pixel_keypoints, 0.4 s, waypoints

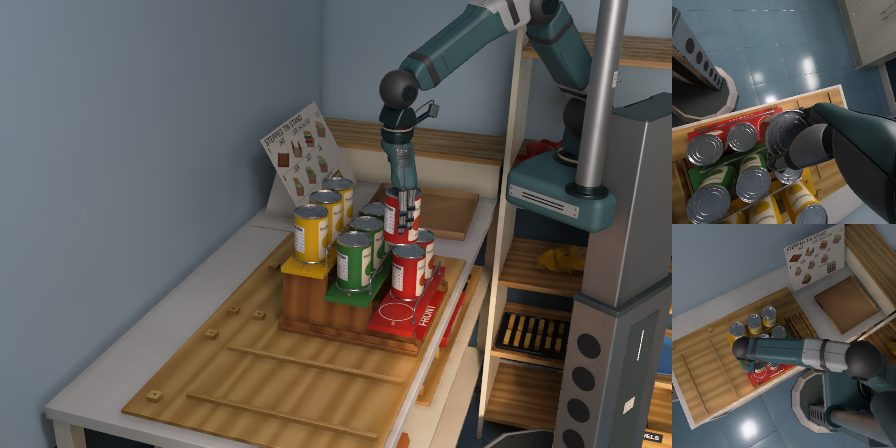R 127 -62 1699, -14 49 86, 17 87 -46, 86, tips 18 30 127, 23 128 112, 4 134 118. Base. Camera 969, 1 -91 -41

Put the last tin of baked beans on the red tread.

R570494524548508518560563524t503529492i499488507m500500500 B500500500
